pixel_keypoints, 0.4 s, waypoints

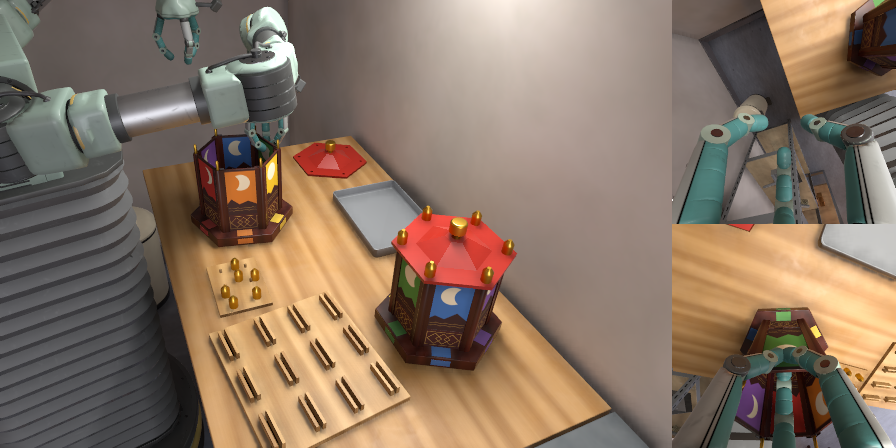R -152 -176 1139, -5 83 56, 18 56 -81, 0, tips 0 -7 146, 6 2 146, -9 5 147. L -367 -408 1244, -4 80 60, 55 52 -66, 43, tips 0 30 147, 25 -15 147, -25 -15 147. Base. Camera 713, 4 -80 -60

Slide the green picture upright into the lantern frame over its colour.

R429302502430377504431385499t500496500i504502500m496502500 L340167500352253498342239502i500500500m500500500 B500500500
